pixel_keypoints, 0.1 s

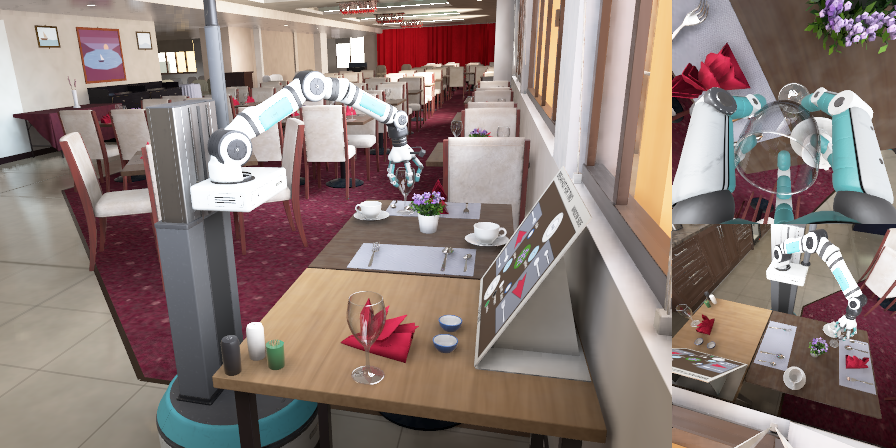R 280 -176 2166, 18 91 37, -98 15 13, 73, tips 0 -47 146, 43 -14 146, 25 36 146, -26 35 147, -43 -13 146. Base. Camera 659, -4 -95 -30

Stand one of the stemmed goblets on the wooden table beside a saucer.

R563400504577440504558444503t500510497i484506496m492487495r510489496l515507496 B500500500
